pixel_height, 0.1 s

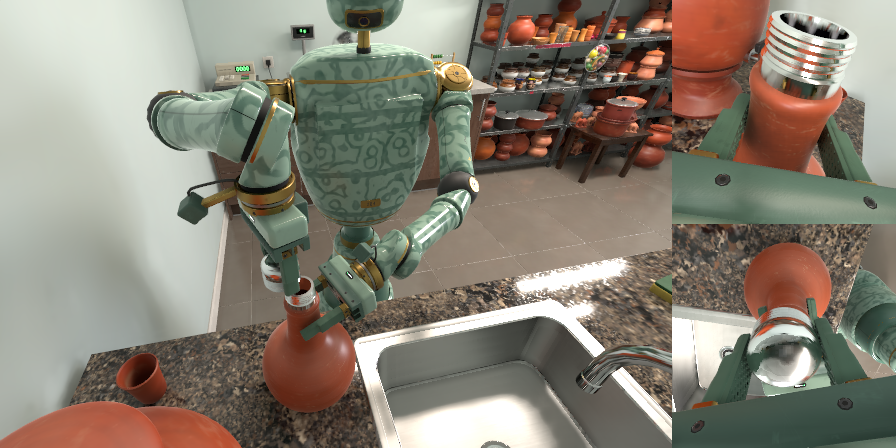R -87 328 323, 0 100 -1, -55 0 83, 53. L -73 445 333, -84 20 -50, -51 0 86, 57. Camera 655, -2 60 80, 100 3 0

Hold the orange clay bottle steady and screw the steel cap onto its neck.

R281272327500500500490 L299317210500500500490
